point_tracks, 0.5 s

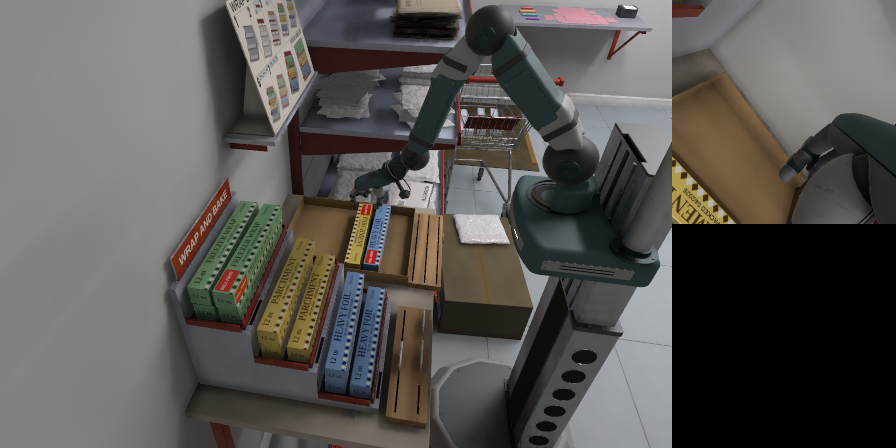R 89 -62 1381, -3 61 79, -98 -18 10, 34, tips 16 13 124, 15 80 126, 6 44 74. Base. Camera 1845, -1 -78 -62
0: (368.1, 174.7, 1.286)
1: (373.4, 203.9, 1.378)
2: (355.8, 200.7, 1.384)
3: (0.016, 0.013, 0.124)
4: (0.015, 0.080, 0.126)
5: (0.006, 0.044, 0.074)
base: (0.000, 0.000, 0.000)

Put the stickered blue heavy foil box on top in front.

0: (378.9, 195.3, 1.356)
1: (386.7, 220.3, 1.449)
2: (369.7, 218.3, 1.457)
5: (0.006, 0.044, 0.073)
